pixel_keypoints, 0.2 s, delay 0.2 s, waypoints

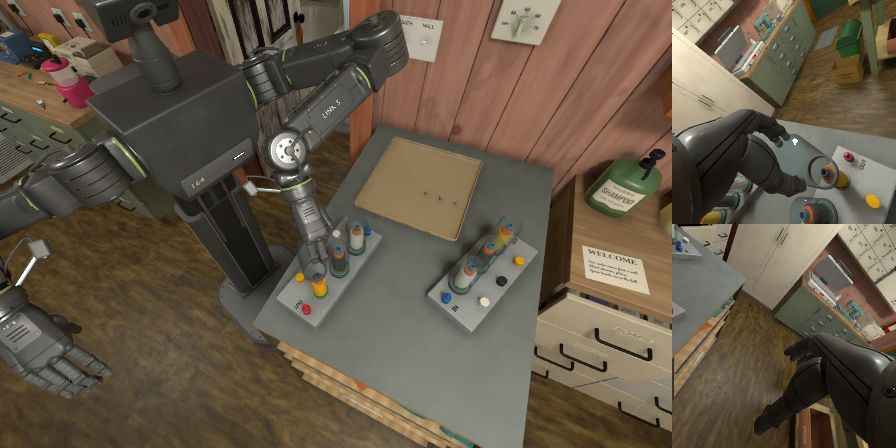R -383 196 466, 4 58 82, 75 53 -41, 81, tips 13 -10 103, 18 89 104, 3 90 105, -11 90 102, -24 88 86. L -50 49 615, 4 58 81, -47 -71 53, 49, tips 12 -5 104, 20 -68 105, 5 -67 105, -8 -36 47, -18 -35 43. Base. Camera 1651, -4 -58 -81

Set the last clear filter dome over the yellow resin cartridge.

R185652500240654500267722500t500500500 L470506576472538556482567572t502476497i499512498m500510497r500501501l501501500 B500500500
